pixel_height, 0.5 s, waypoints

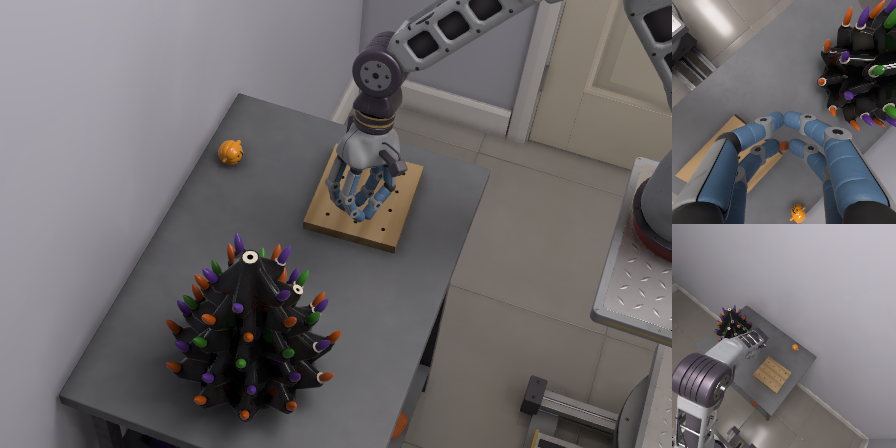R 94 1364 1085, -10 96 -27, -85 -22 -47, 0, tips 18 -7 146, 18 7 146, -18 12 147, -18 -13 147. Camera 1545, 4 79 61, 100 -4 0

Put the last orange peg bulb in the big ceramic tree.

R353232227520419511500t500502499i500497499m500493498r500507497
